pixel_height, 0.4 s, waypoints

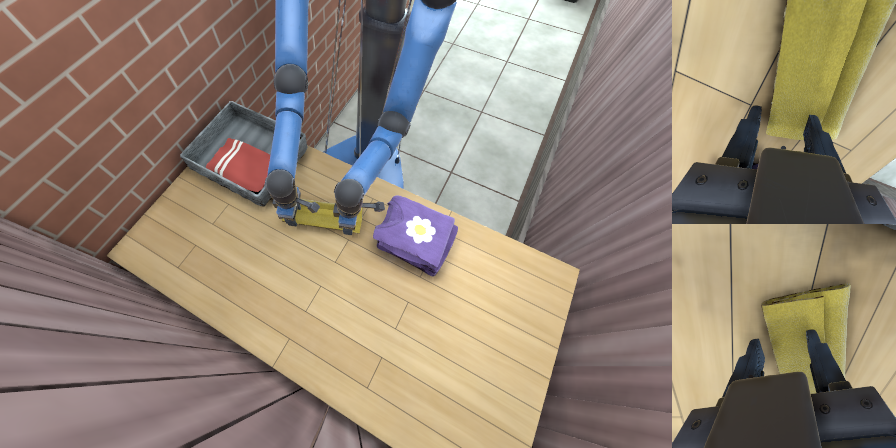R -168 932 459, 1 100 7, 18 -7 98, 50. L 16 932 425, 1 100 7, 18 -7 98, 50. Base. Camera 977, -3 91 41, 100 3 0

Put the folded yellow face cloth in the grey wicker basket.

R293215031 L347223031 B500500500
